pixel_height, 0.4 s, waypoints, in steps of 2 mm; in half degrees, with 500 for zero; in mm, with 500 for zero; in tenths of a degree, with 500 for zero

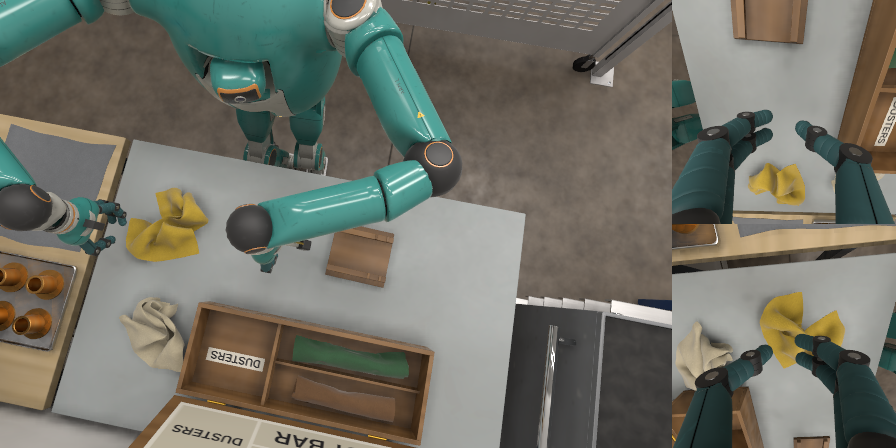R -479 798 122, 0 100 1, 22 -1 97, 24, tips 0 -21 145, 12 20 147, -12 20 147. L -125 788 86, 1 100 0, -21 0 -98, 25, tips 0 21 146, 12 -20 147, -12 -20 147. Base. Camera 1804, 0 99 17, 100 0 0

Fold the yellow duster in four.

R112229503500500500501t500499500i500500501m500501500 L275245508500500500501t500500500i500500500m500500500 B475453498
